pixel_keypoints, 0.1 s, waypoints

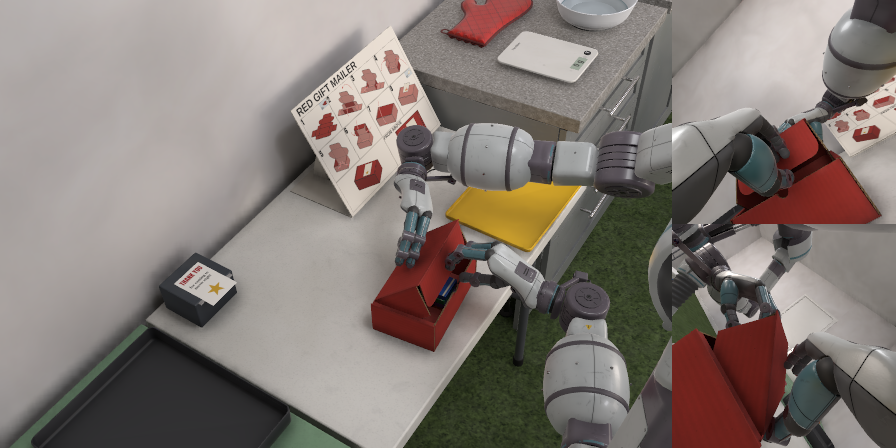R 144 64 1689, -27 96 8, 5 10 -99, 96, tips 23 1 154, 28 118 154, 6 117 155. L 259 95 1636, -70 15 70, 54 76 37, 22, tips 21 -43 153, 30 -84 154, 6 -87 155. Base. Camera 1338, -8 -72 -69

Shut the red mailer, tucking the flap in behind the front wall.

R584467495564539502576560500t498496500i502502501m500502500 L672549495628573495624563501t504466485i499525493m500514496 B500500500
